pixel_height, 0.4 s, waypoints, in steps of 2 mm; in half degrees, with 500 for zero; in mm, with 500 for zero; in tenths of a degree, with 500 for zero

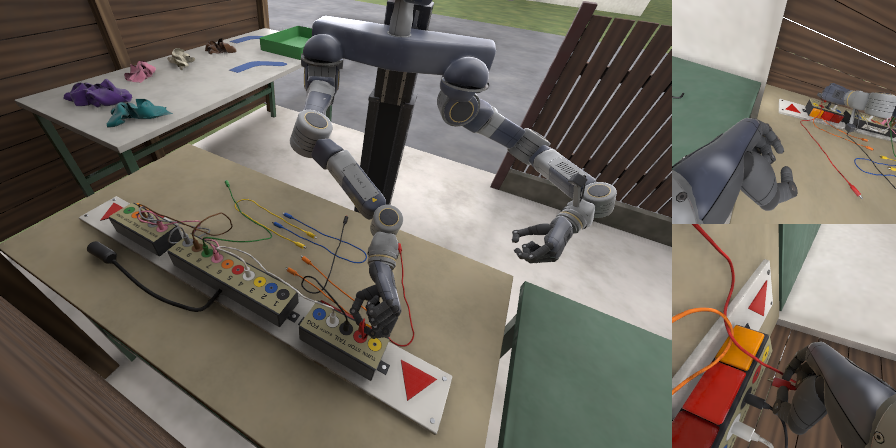R 81 588 301, -67 46 -58, 65 0 -76, 2, tips 18 34 106, 18 57 108, 6 45 62, -10 43 56, -22 42 51. L 478 562 523, -80 57 18, 22 0 97, 11, tips 17 -28 106, 17 -66 108, 7 -44 74, -10 -40 66, -21 -39 60. Base. Camera 1482, 4 70 72, 100 -6 0

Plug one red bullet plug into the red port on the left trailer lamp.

R357332441491500499498t501504498i501495498m500499501r500500500l501499501 L511246460500500500501t500500500i500500500m500500500r500500500l500500500 B500500500
